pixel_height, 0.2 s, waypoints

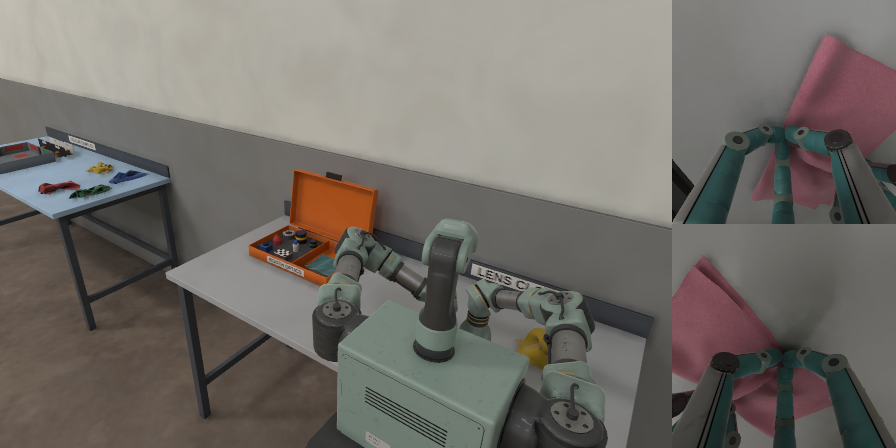R 409 953 1040, -1 100 0, 62 0 -78, 1, tips 0 -12 142, 6 3 140, -4 4 140. L 297 954 1019, 1 100 1, 33 -1 94, 0, tips 0 9 143, 5 -3 143, -6 -5 143. Base. Camera 966, 0 43 90, 100 -1 0

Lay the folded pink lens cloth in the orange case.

R468361012500500500499t500507497i491496496m508494495 L433366011500500500500t500490495i487508491m513509490 B500500500
